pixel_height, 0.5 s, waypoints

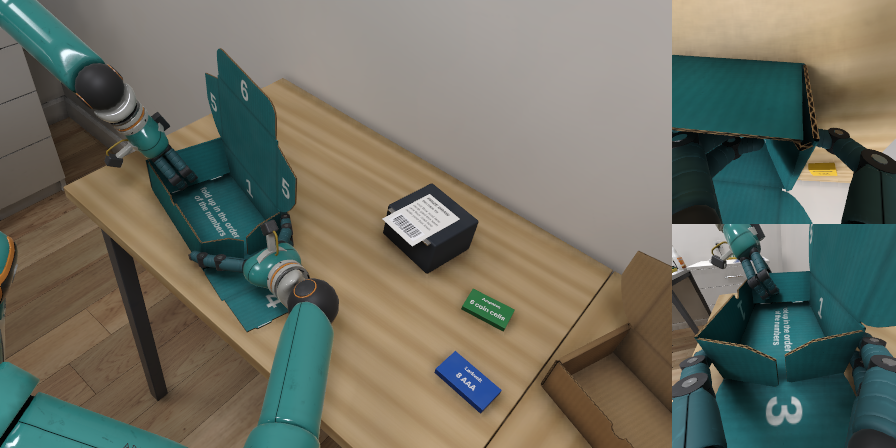R -100 729 671, -52 31 80, 84 -1 55, 126, tips 0 -86 140, 12 81 143, -12 80 144. L -232 738 837, 42 89 19, -53 7 85, 40, tips 0 29 129, 12 -28 131, -12 -28 131. Base. Camera 768, 6 71 70, 100 -8 0

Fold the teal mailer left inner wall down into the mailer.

R242237039500500500500t500504502i500499500m500495502 L181170034500500500499t500499500i500502500m500500500 B500500500
